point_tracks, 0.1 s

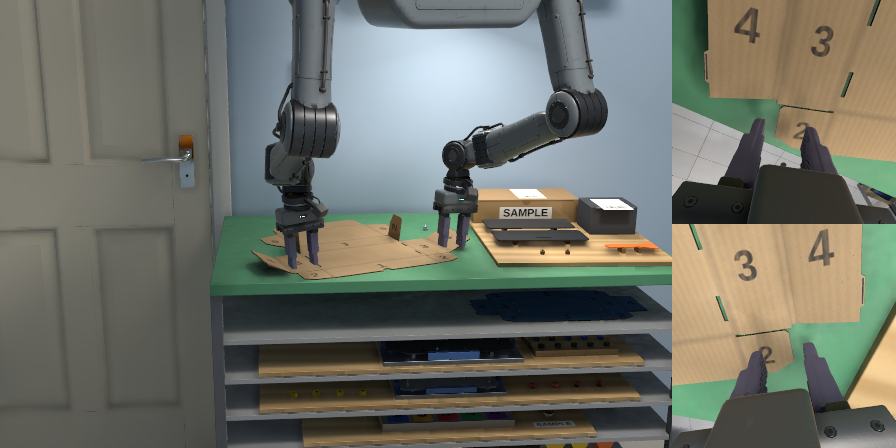R 278 41 2020, -7 97 22, 91 -3 42, 40. L -73 80 1868, 7 96 28, 91 -18 38, 40. Base. Camera 1442, 0 -97 -25
0: (456.0, 190.8, 1.993)
1: (440.1, 240.4, 2.008)
2: (461.5, 239.5, 2.033)
10: (297.6, 207.2, 1.834)
11: (314.4, 256.7, 1.879)
12: (289.5, 261.9, 1.857)
base: (0.000, 0.000, 0.000)

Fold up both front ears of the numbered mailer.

0: (455.2, 193.2, 1.991)
1: (439.2, 242.7, 2.005)
2: (460.5, 241.8, 2.030)
10: (299.8, 209.2, 1.835)
11: (316.7, 258.6, 1.880)
12: (291.8, 263.9, 1.857)
